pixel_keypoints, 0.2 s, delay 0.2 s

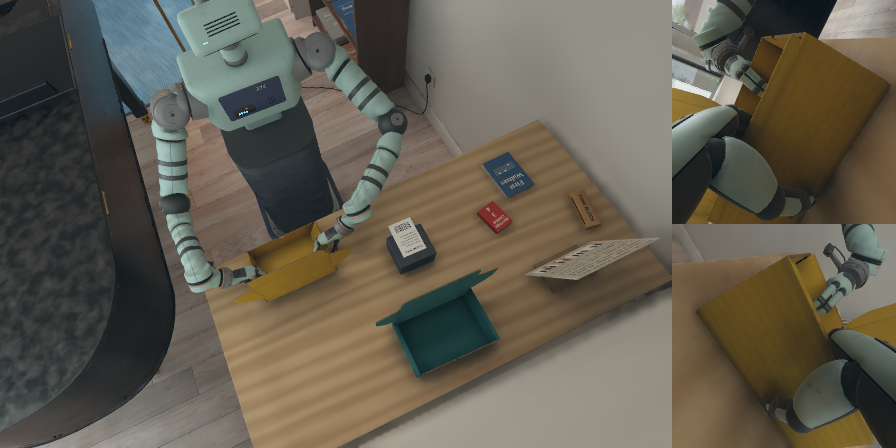R -247 187 1296, 40 50 77, 86 -50 -11, 4, tips 11 32 103, 17 48 104, 4 49 104. L -30 90 1297, 1 68 74, 94 -25 22, 32, tips 13 -17 104, 18 -62 105, 3 -60 105. Base. Camera 1250, -11 -39 -92

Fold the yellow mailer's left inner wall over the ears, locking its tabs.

R403562507423587505426583506t504517493i500489495m500494497 L489504501493540499486543504t501488498i500515497m500510498 B500500500
